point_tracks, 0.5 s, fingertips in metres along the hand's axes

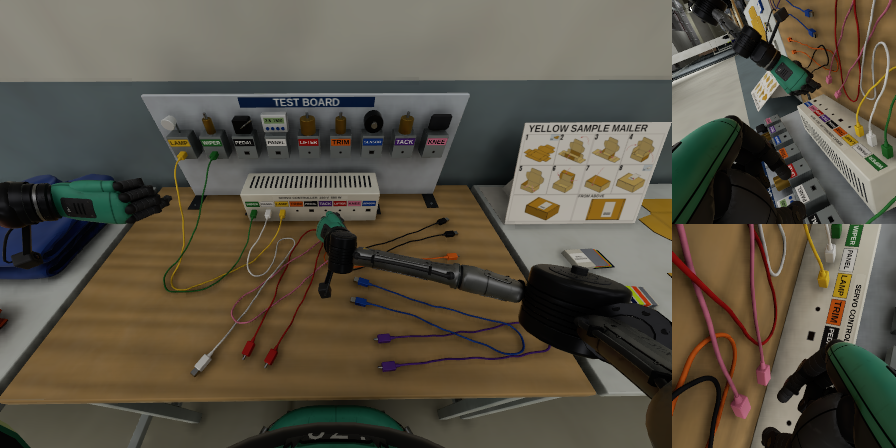R 21 27 668, 51 0 86, -80 -38 47, 15, tips 15 26 124, 15 68 126, 6 44 75, -10 40 66, -22 39 60. L -367 -56 492, 29 -39 88, -94 -29 18, 12, tips 16 -28 124, 15 -66 125, 7 -43 74, -10 -40 66, -22 -39 59. Base. Head 0 43. Camera 564, 0 -69 -73
0: (318.3, 234.4, 0.565)
1: (347.8, 235.1, 0.660)
2: (337.7, 230.1, 0.676)
3 thumb: (0.015, 0.026, 0.124)
4 index: (0.015, 0.068, 0.126)
5 middle: (0.006, 0.044, 0.075)
6 ring: (-0.010, 0.040, 0.066)
7 little: (-0.022, 0.039, 0.060)
10: (86.1, 217.2, 0.387)
11: (149.8, 193.8, 0.495)
12: (162.4, 197.9, 0.489)
13 thumb: (0.016, -0.028, 0.124)
14 index: (0.015, -0.066, 0.125)
15 middle: (0.007, -0.043, 0.074)
16 ring: (-0.010, -0.040, 0.066)
17 little: (-0.022, -0.039, 0.059)
base: (0.000, 0.000, 0.000)
head: (0.000, 0.752)

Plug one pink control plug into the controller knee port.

0: (319.6, 237.2, 0.575)
1: (348.1, 236.9, 0.672)
2: (338.0, 232.0, 0.687)
5 middle: (0.006, 0.044, 0.074)
7 little: (-0.022, 0.040, 0.059)
10: (86.2, 217.2, 0.387)
11: (149.9, 193.8, 0.495)
12: (162.5, 197.9, 0.489)
14 index: (0.016, -0.066, 0.125)
15 middle: (0.007, -0.044, 0.074)
17 little: (-0.021, -0.039, 0.059)
